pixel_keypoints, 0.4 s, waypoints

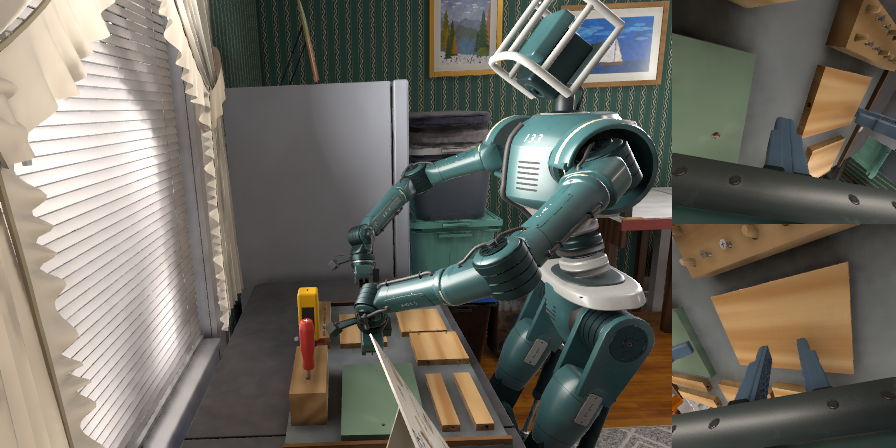R 79 238 1338, 4 98 -19, 2 19 98, 30. L 79 288 1150, 3 62 78, -3 -78 62, 0. Base. Camera 1351, -4 -97 -23

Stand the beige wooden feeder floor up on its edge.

R521556532 L529630545528658543529673540 B500500500
